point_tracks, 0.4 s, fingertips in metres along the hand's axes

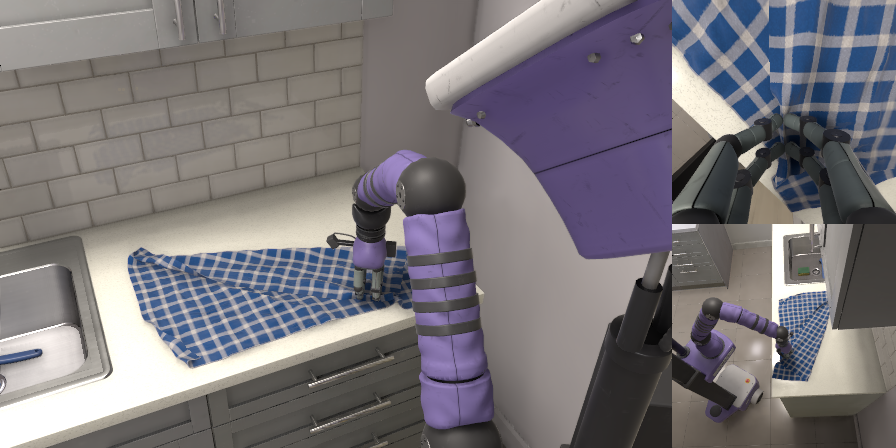R 71 145 1422, 0 83 56, 17 -56 81, 0, tips 18 -8 148, 18 8 148, -18 8 149, -18 -7 149. Camera 1860, 0 -82 -57
0: (369.3, 245.6, 1.354)
1: (367.3, 293.6, 1.413)
2: (368.5, 287.7, 1.430)
3 thumb: (0.018, -0.008, 0.148)
4 index: (0.018, 0.008, 0.148)
5 middle: (-0.018, 0.008, 0.149)
6 ring: (-0.018, -0.007, 0.149)

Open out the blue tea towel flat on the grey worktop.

0: (369.8, 229.9, 1.342)
1: (367.3, 278.7, 1.403)
2: (368.5, 272.9, 1.419)
3 thumb: (0.018, 0.010, 0.139)
4 index: (0.018, -0.018, 0.134)
5 middle: (-0.018, -0.018, 0.135)
6 ring: (-0.018, 0.019, 0.135)
